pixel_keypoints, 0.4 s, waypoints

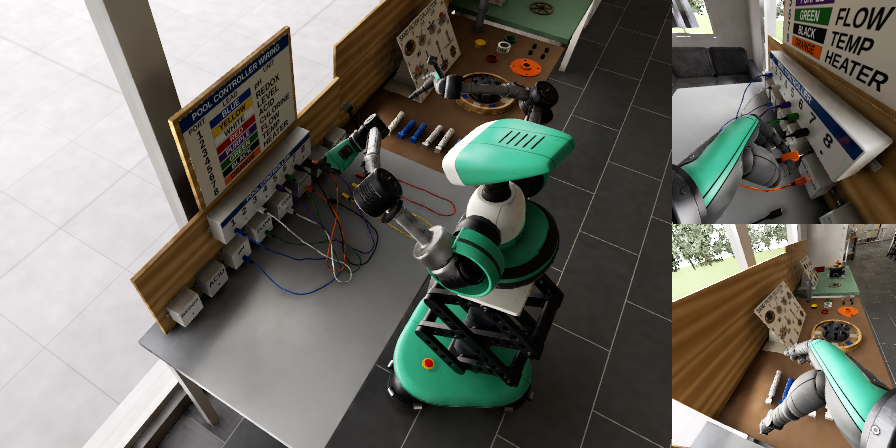R 291 -475 1739, -60 14 79, 52 -68 52, 96, tips 15 -12 123, 21 106 124, 4 106 125, -13 107 122, -28 104 102. L -51 -193 1587, -54 19 82, 55 -65 52, 2, tips 15 -35 123, 16 -59 124, 7 -45 63, -10 -42 56, -22 -42 51. Base. Camera 1353, 0 -61 -79

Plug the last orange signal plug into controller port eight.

R608276500t500500500i500500500m500500500r500500500l500500500 L499389503480404501477407504t503488496i502511496m500500500r500500500l501500501 B500500500
